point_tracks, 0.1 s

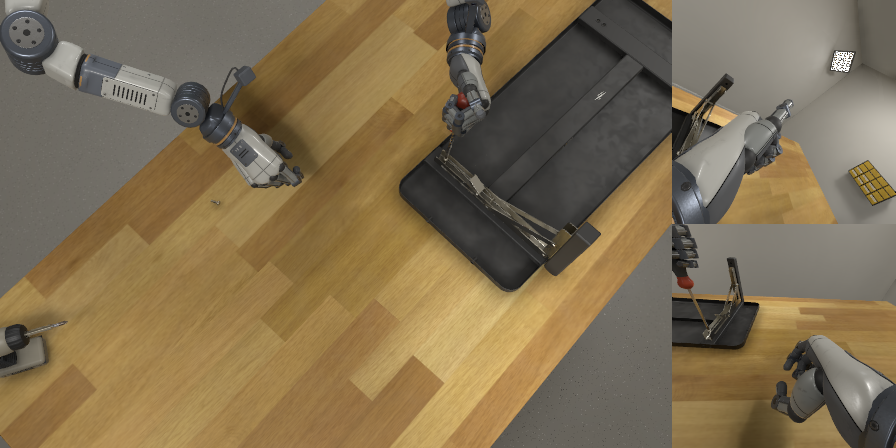R -75 -109 1211, 54 7 84, 47 80 -37, 9, tips 18 30 106, 18 64 108, 6 43 74, -10 40 66, -22 39 59. L 159 -154 1047, -72 67 -19, -70 -66 27, 0, tips 66 -95 80, 22 -36 65, 5 -33 66, -12 -32 67, -28 -38 70. Camera 1205, -3 -33 -94
0: (251.5, 153.3, 1.110)
1: (290.3, 157.5, 1.216)
2: (297.4, 169.7, 1.205)
3: (0.018, 0.030, 0.106)
4: (0.018, 0.064, 0.108)
5: (0.006, 0.043, 0.074)
6: (-0.010, 0.040, 0.066)
7: (-0.022, 0.039, 0.059)
10: (486.4, 78.1, 1.069)
11: (430.9, 122.0, 1.050)
12: (440.2, 129.9, 1.044)
13: (0.066, -0.095, 0.080)
14: (0.022, -0.036, 0.065)
15: (0.005, -0.033, 0.066)
16: (-0.012, -0.032, 0.067)
17: (-0.028, -0.038, 0.070)

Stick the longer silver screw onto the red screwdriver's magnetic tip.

0: (251.6, 153.3, 1.110)
1: (290.4, 157.4, 1.216)
2: (297.5, 169.9, 1.205)
3: (0.018, 0.029, 0.107)
5: (0.006, 0.043, 0.073)
7: (-0.021, 0.040, 0.059)
10: (486.2, 78.7, 1.071)
11: (430.8, 122.6, 1.051)
12: (440.1, 130.5, 1.046)
13: (0.064, -0.096, 0.080)
14: (0.022, -0.039, 0.059)
15: (0.005, -0.037, 0.060)
16: (-0.011, -0.033, 0.062)
17: (-0.028, -0.038, 0.069)
